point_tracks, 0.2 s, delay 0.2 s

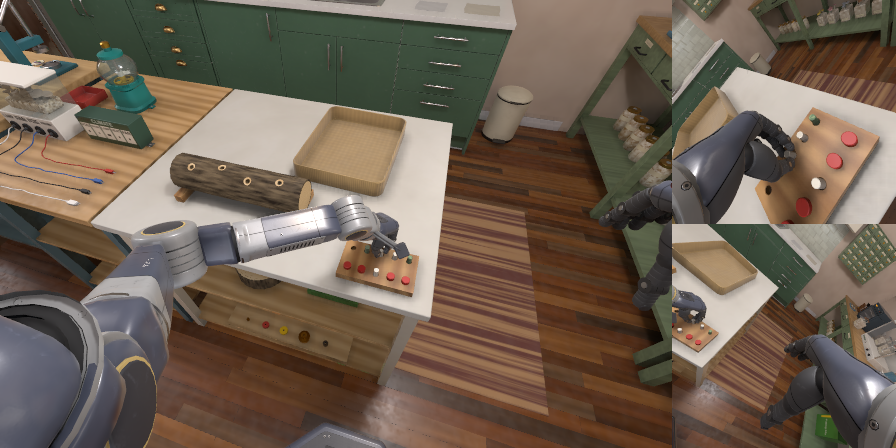R 349 38 366, 0 65 76, 27 -73 62, 96, tips 15 -12 123, 21 106 124, 4 106 125, -13 107 122, -28 104 102. L 113 65 765, 0 64 77, -66 58 -48, 6, tips 15 -34 125, 24 -56 126, 6 -54 125, -10 -40 66, -21 -39 60. Camera 669, 0 -64 -77
0: (723.7, 178.9, 0.274)
1: (643.6, 297.5, 0.330)
2: (612.3, 219.4, 0.402)
3: (0.015, -0.012, 0.123)
4: (0.021, 0.106, 0.124)
5: (0.004, 0.106, 0.125)
6: (-0.013, 0.107, 0.122)
7: (-0.028, 0.104, 0.102)
10: (386.0, 217.4, 0.673)
11: (376.9, 252.1, 0.759)
12: (383.1, 245.6, 0.771)
13: (0.015, -0.034, 0.125)
14: (0.024, -0.056, 0.126)
15: (0.006, -0.054, 0.125)
16: (-0.010, -0.040, 0.066)
17: (-0.021, -0.039, 0.060)

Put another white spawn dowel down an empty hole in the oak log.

0: (723.6, 179.0, 0.274)
1: (643.4, 297.5, 0.330)
2: (612.3, 219.3, 0.402)
10: (380.1, 204.3, 0.649)
11: (372.7, 240.7, 0.737)
12: (377.4, 235.6, 0.746)
13: (0.016, -0.048, 0.121)
14: (0.022, -0.049, 0.124)
15: (0.006, -0.051, 0.123)
16: (-0.010, -0.040, 0.063)
17: (-0.020, -0.039, 0.056)
